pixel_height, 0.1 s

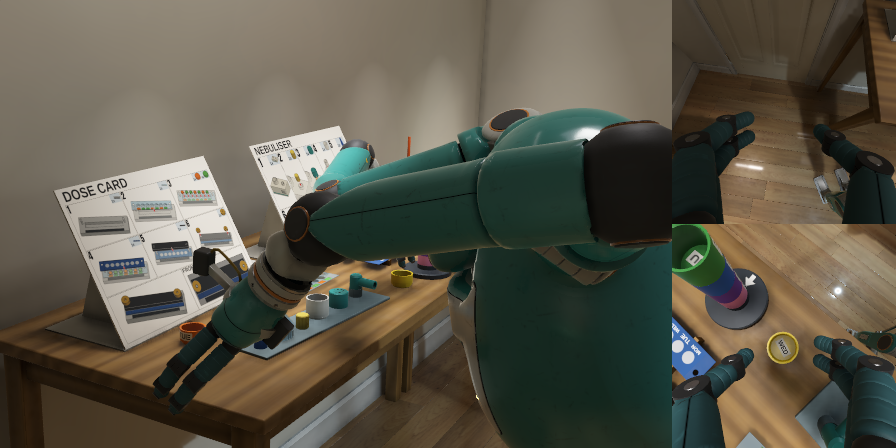R 149 527 1784, 42 90 11, 26 0 -97, 66, tips 0 -42 145, 12 41 147, -12 40 147. L -140 398 854, -57 79 24, 40 0 92, 65, tips 0 42 146, 12 -40 147, -12 -40 147. Base. Camera 602, 1 25 97, 100 -3 0

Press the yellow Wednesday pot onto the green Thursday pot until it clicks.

R398263049500500500488t500506500i500495500m500496500 L193378203500500500501t500500500i500499500m500500500 B500500500
